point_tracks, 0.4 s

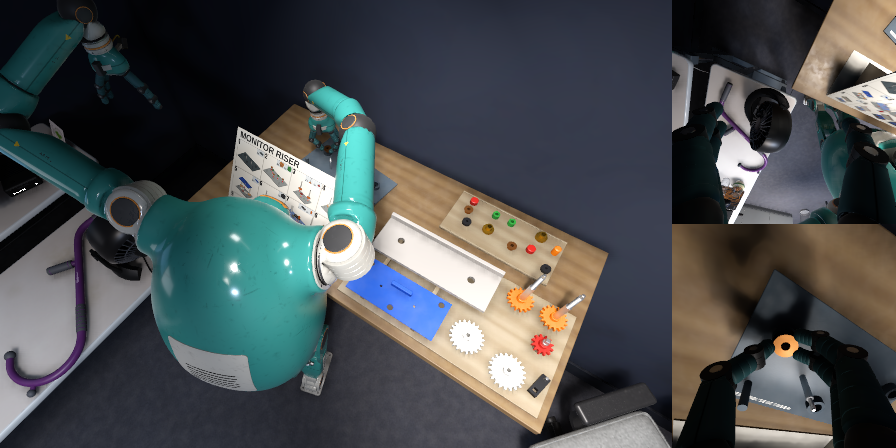R -32 -271 1359, 13 55 83, 97 9 -21, 19, tips 0 -18 145, 12 19 146, -12 17 146. L -536 -325 1008, 3 54 84, 97 19 -16, 126, tips 0 75 145, 12 -74 147, -12 -74 147. Base. Camera 1876, -3 -54 -84
0: (320.3, 120.2, 1.260)
1: (320.5, 146.1, 1.363)
2: (331.1, 146.6, 1.355)
3: (0.000, -0.018, 0.145)
4: (0.012, 0.019, 0.146)
5: (-0.012, 0.017, 0.146)
10: (105.6, 57.4, 0.907)
11: (155.0, 102.7, 0.996)
12: (105.7, 95.1, 1.019)
13: (0.000, 0.075, 0.145)
14: (0.012, -0.074, 0.147)
15: (-0.012, -0.074, 0.147)
base: (0.000, 0.000, 0.000)

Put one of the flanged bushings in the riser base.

0: (323.2, 121.2, 1.258)
1: (323.2, 146.4, 1.362)
2: (329.3, 147.0, 1.358)
3: (0.000, -0.014, 0.144)
4: (0.012, 0.015, 0.145)
5: (-0.012, 0.012, 0.145)
10: (105.8, 57.4, 0.907)
11: (155.1, 102.7, 0.996)
12: (105.8, 95.1, 1.019)
